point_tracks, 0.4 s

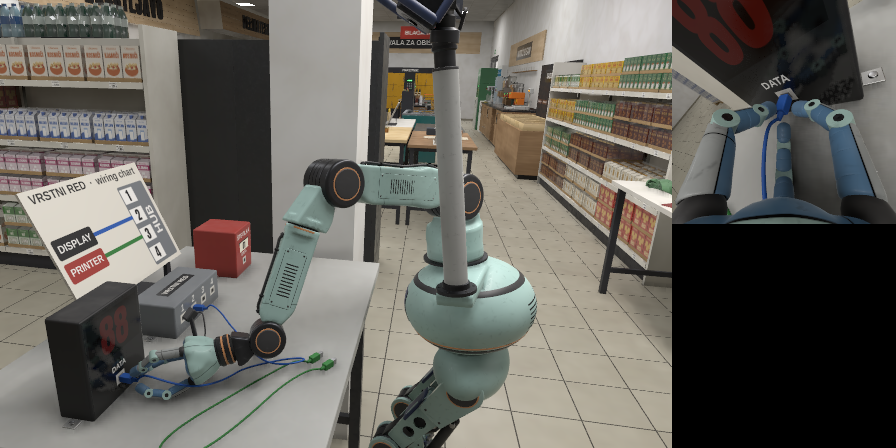R -377 296 928, -95 26 -18, 7 72 69, 22, tips 0 -19 147, 17 9 147, -17 9 147. Base. Camera 599, 2 -96 -29
0: (202.2, 356.1, 0.949)
1: (136.7, 370.0, 0.914)
2: (144.2, 380.7, 0.943)
3: (0.000, -0.019, 0.147)
4: (0.017, 0.009, 0.147)
5: (-0.017, 0.009, 0.147)
base: (0.000, 0.000, 0.000)

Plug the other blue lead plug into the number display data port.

0: (199.6, 357.5, 0.944)
1: (135.7, 374.2, 0.917)
2: (139.4, 379.3, 0.931)
3: (0.000, -0.011, 0.147)
4: (0.009, 0.005, 0.147)
5: (-0.010, 0.005, 0.147)
